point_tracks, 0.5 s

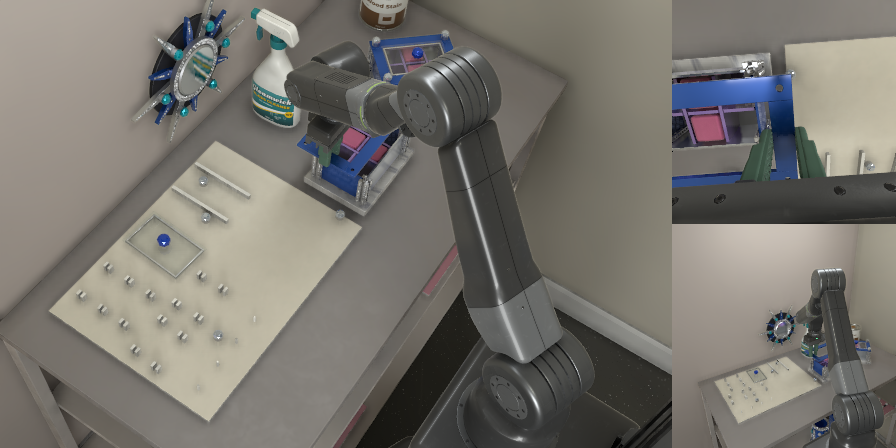R -12 -129 1633, -9 55 83, -53 68 -51, 22. Base. Camera 1445, 8 -55 -83
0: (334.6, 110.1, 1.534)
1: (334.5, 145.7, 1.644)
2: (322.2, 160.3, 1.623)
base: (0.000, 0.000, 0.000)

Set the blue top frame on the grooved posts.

0: (349.4, 113.0, 1.578)
1: (346.5, 151.6, 1.683)
2: (340.7, 158.5, 1.672)
